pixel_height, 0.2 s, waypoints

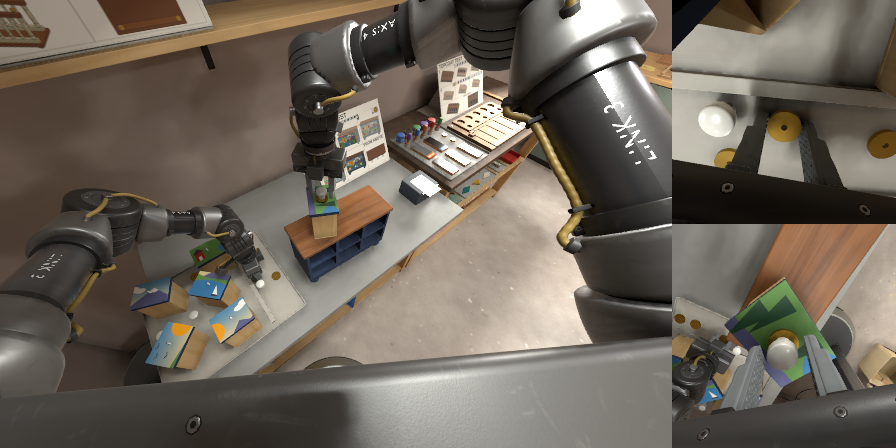R -36 423 411, 0 100 0, 98 0 -21, 40. L -286 779 355, 0 100 0, -51 0 86, 31. Base. Camera 795, 0 81 59, 100 0 0

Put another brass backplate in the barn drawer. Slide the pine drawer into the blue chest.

R321191370500500500460 L256271016500500500470 B500500500
